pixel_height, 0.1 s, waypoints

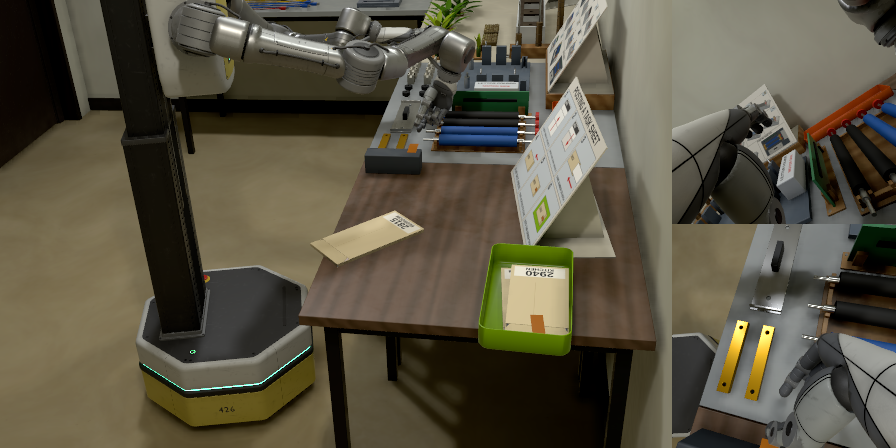R 165 911 2130, -59 67 -45, 22 67 71, 18, tips 15 26 134, 16 74 135, 7 48 80, -11 43 71. L 183 829 2400, 47 88 -4, -88 47 7, 104, tips 6 39 115, 25 -142 112, 7 -142 112, -11 -143 108. Base. Camera 1000, -4 49 87, 100 7 0

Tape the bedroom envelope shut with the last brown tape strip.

R418128077500500499499t500501500i500500500r500500499 L415063172500500500500t500501500i499500501m500500500r500500499 B500501501
